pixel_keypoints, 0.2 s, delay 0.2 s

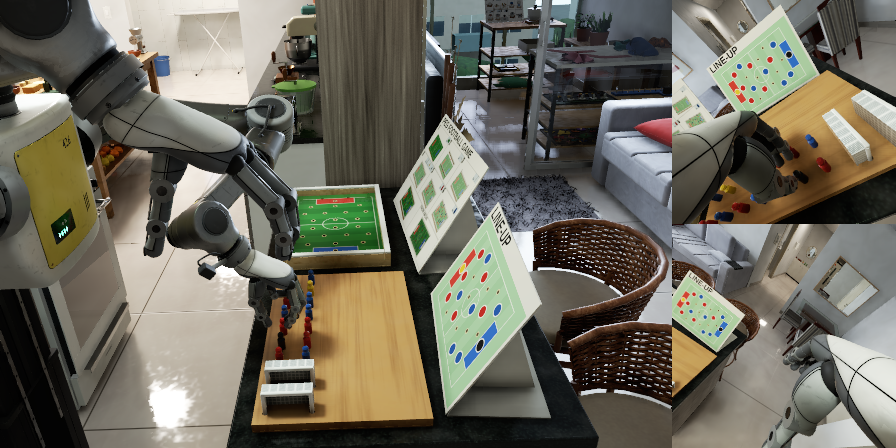R -109 13 533, 4 89 45, 100 -4 -2, 104, tips 9 -10 133, 25 112 135, 7 113 135, -11 113 131. L -111 182 1079, 4 89 45, -99 8 -7, 22, tips 15 -32 135, 26 -70 135, 7 -70 136, -10 -43 71. Base. Camera 730, -5 -89 -45

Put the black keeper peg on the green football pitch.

R364333500 L436570506433651506452648506t500500500m500500500r500500500
